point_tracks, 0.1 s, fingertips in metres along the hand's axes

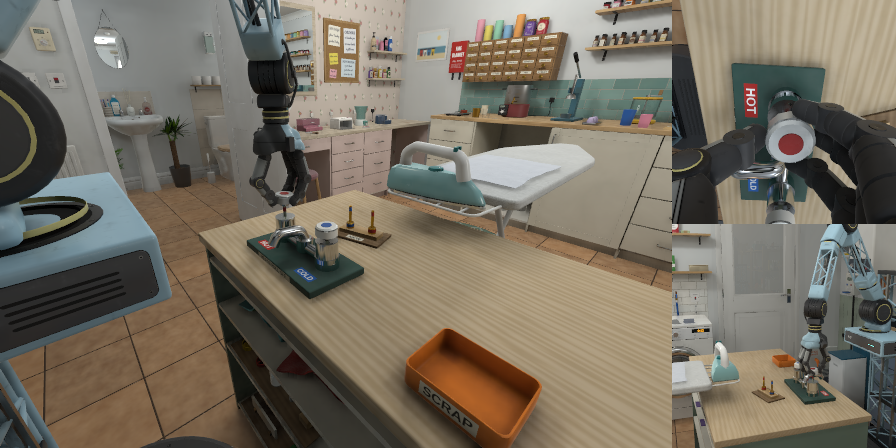R -136 -70 781, 1 91 40, 78 -26 57, 43, tips 0 -28 174, 30 16 176, 0 38 179, -30 12 175. Camera 386, -1 -92 -40
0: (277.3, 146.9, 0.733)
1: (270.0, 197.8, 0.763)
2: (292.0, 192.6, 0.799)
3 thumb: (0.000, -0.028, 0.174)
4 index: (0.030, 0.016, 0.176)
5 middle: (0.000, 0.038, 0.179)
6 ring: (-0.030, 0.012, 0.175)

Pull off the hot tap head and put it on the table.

0: (276.3, 138.0, 0.736)
1: (271.7, 188.4, 0.771)
2: (288.5, 184.7, 0.798)
3 thumb: (0.000, -0.004, 0.165)
4 index: (0.030, 0.008, 0.173)
5 middle: (0.000, 0.013, 0.172)
6 ring: (-0.030, 0.010, 0.174)
